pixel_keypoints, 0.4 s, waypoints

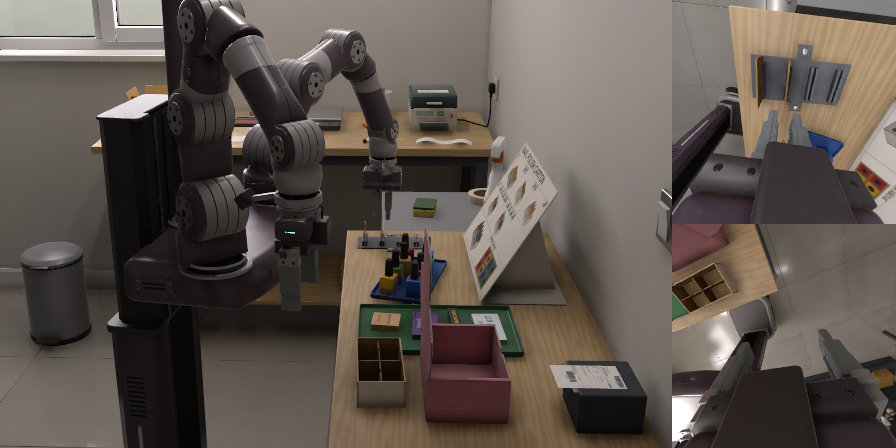R -54 97 1284, 0 94 34, -21 34 -92, 94. L 119 -25 2191, 0 95 32, 99 4 -13, 20. Base. Camera 821, -1 -94 -34

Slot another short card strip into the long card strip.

R462482500472572500454617500 L545418525552483526537483524 B500500500
